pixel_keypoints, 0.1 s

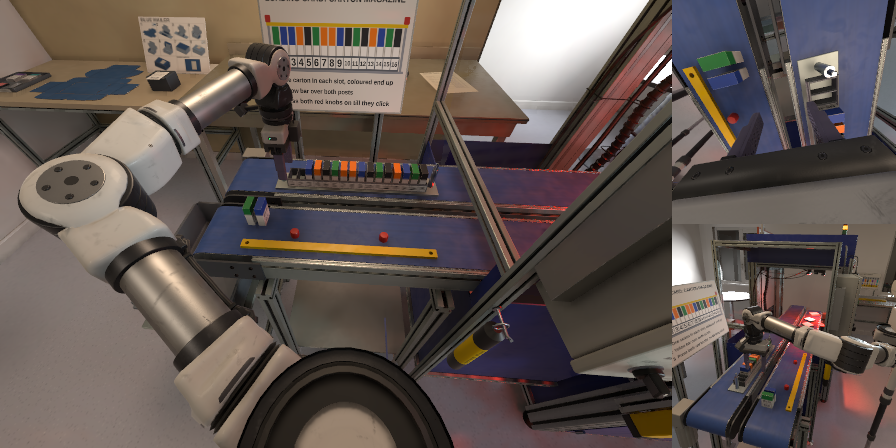R -127 -145 640, -1 67 74, 7 -74 67, 62. Base. Camera 1394, 0 -66 -75

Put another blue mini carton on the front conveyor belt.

R456332545458413542464387538
